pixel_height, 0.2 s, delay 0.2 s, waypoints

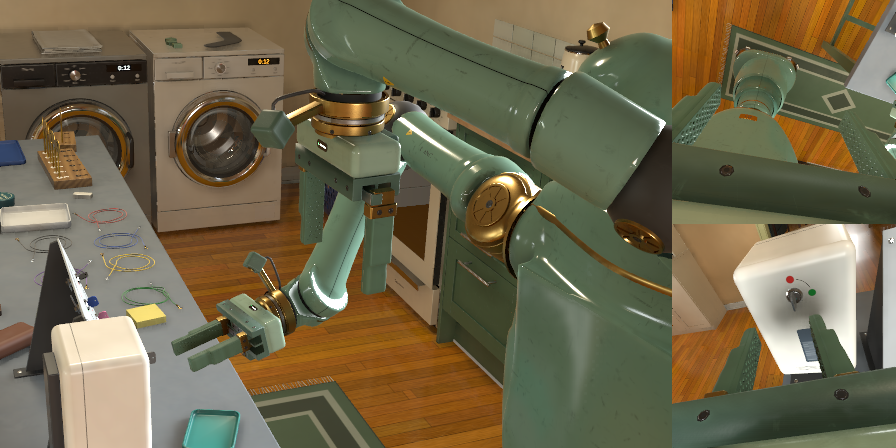R -172 648 1130, -82 20 -54, -53 6 84, 46. L 20 344 794, 0 100 0, -47 0 88, 110. Camera 867, 2 37 93, 100 -5 0

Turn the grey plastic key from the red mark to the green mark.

R179352221496519523500 L340253523
